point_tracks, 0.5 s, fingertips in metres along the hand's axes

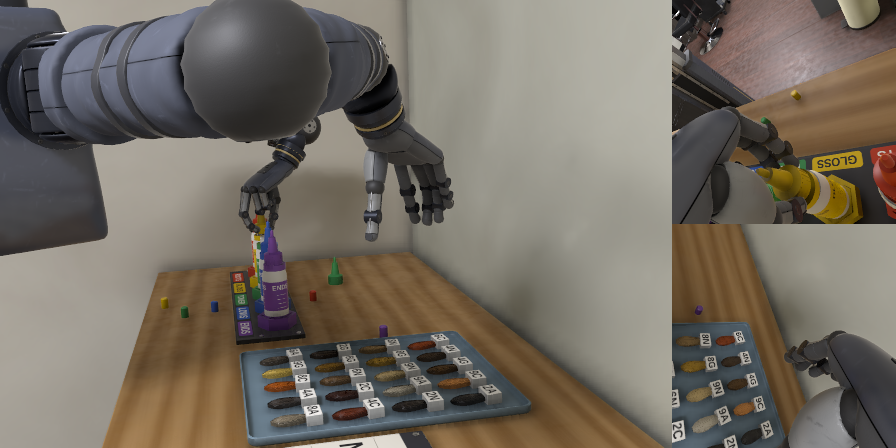R 75 -2 870, 5 98 18, 57 -18 80, 96, tips 15 -12 123, 21 106 124, 4 106 125, -13 107 122, -28 104 102. L -154 2 1460, 5 98 17, 83 -13 54, 22, tips 15 -27 124, 24 -65 125, 5 -64 125, -10 -43 56, -22 -42 51. Base. Camera 395, -5 -98 -18
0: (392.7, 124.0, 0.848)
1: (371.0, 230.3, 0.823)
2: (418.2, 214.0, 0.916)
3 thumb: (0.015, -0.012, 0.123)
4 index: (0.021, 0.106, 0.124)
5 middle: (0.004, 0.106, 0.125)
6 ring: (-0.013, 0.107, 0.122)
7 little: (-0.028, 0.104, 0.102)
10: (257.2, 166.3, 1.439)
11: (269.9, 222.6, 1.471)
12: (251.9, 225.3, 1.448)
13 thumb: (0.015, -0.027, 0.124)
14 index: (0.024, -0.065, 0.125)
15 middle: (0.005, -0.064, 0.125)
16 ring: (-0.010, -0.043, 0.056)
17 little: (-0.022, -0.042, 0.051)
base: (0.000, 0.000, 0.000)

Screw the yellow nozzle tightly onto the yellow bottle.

0: (392.9, 124.1, 0.849)
1: (371.1, 230.3, 0.824)
2: (418.3, 214.0, 0.917)
10: (257.3, 167.3, 1.440)
11: (271.2, 223.3, 1.475)
12: (250.5, 226.5, 1.447)
13 thumb: (0.015, -0.023, 0.125)
14 index: (0.024, -0.069, 0.125)
15 middle: (0.005, -0.068, 0.125)
16 ring: (-0.011, -0.042, 0.056)
17 little: (-0.021, -0.041, 0.051)
